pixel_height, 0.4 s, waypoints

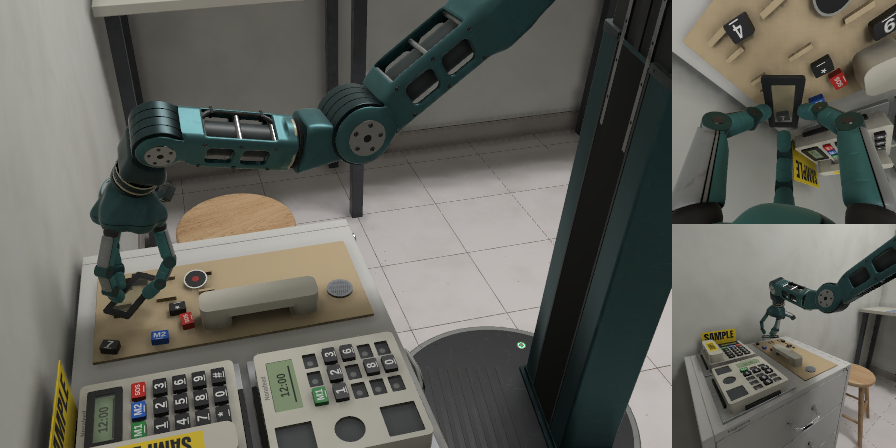R -294 624 718, -12 94 -32, 66 -17 -73, 33, tips 0 -26 153, 24 14 153, -19 11 151. Base. Camera 696, 0 58 81, 100 0 0

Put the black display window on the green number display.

R210322087501462499485t500504499i495497498m500500500 B500500500
